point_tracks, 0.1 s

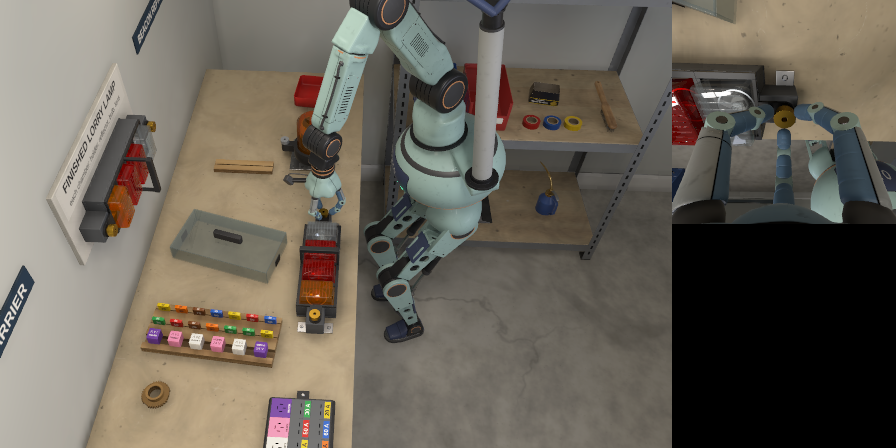R -35 -38 1687, -1 65 76, 52 -64 56, 29, tips 0 -22 146, 19 11 146, -19 11 146. Base. Camera 1323, 0 -65 -76
0: (322.0, 178.3, 1.596)
1: (317.7, 214.9, 1.673)
2: (327.1, 203.7, 1.700)
3: (0.000, -0.022, 0.146)
4: (0.019, 0.011, 0.146)
5: (-0.019, 0.011, 0.146)
base: (0.000, 0.000, 0.000)

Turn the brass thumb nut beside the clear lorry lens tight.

0: (322.0, 177.9, 1.595)
1: (317.7, 214.8, 1.671)
2: (327.1, 203.2, 1.700)
4: (0.020, 0.011, 0.147)
5: (-0.020, 0.011, 0.146)
